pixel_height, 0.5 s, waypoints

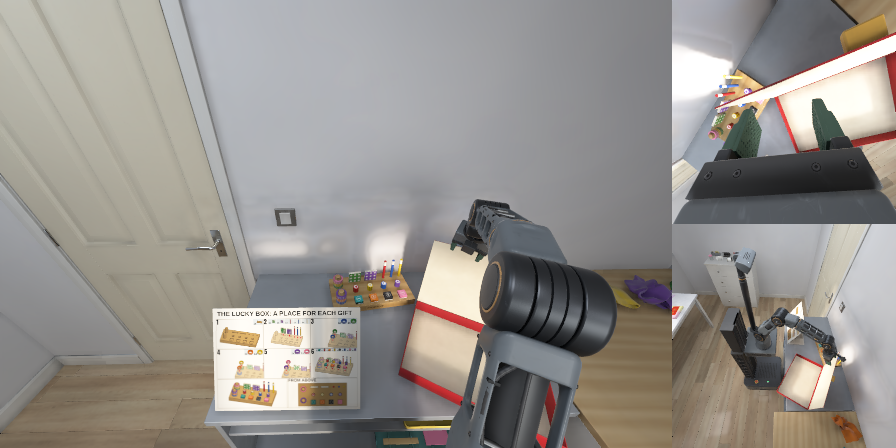R 413 444 555, 20 90 39, 78 10 -62, 64. Base. Camera 808, 0 53 85, 100 0 0

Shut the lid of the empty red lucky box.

R504239394491478492500 B500500500
